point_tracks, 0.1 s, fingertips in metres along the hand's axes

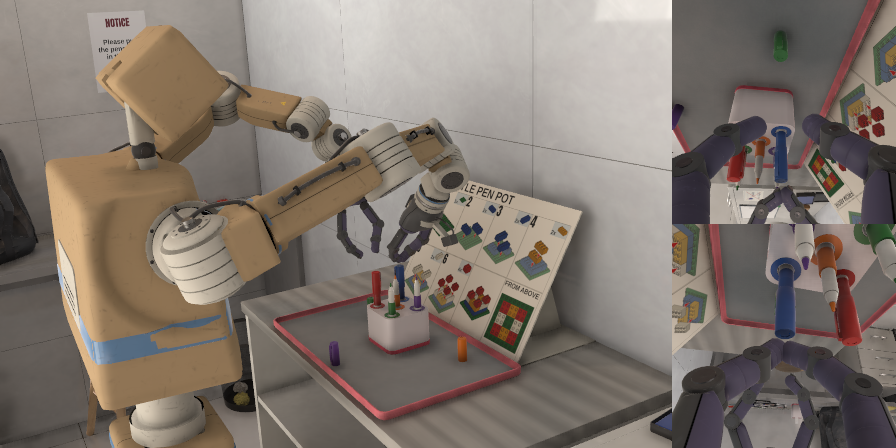R 127 64 1454, -28 69 67, -80 22 -56, 0, tips 0 -6 146, 0 4 144. L 63 52 1555, 31 95 -7, 80 -22 56, 25, tips 0 21 146, 0 -20 147. Base. Camera 1439, -7 -96 -27
0: (422.4, 212.8, 1.374)
1: (404.1, 254.5, 1.460)
2: (396.4, 256.9, 1.449)
3 thumb: (0.000, -0.006, 0.146)
4 index: (0.000, 0.004, 0.144)
10: (347.6, 193.5, 1.564)
11: (373.6, 245.4, 1.568)
12: (356.8, 250.4, 1.543)
13 thumb: (0.000, 0.021, 0.146)
14 index: (0.000, -0.020, 0.147)
base: (0.000, 0.000, 0.000)

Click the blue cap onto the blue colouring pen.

0: (422.5, 212.9, 1.374)
1: (408.7, 253.1, 1.467)
2: (392.0, 258.5, 1.442)
3 thumb: (0.000, -0.023, 0.146)
4 index: (0.000, 0.023, 0.147)
10: (347.7, 193.6, 1.564)
11: (373.7, 245.5, 1.568)
12: (356.8, 250.6, 1.543)
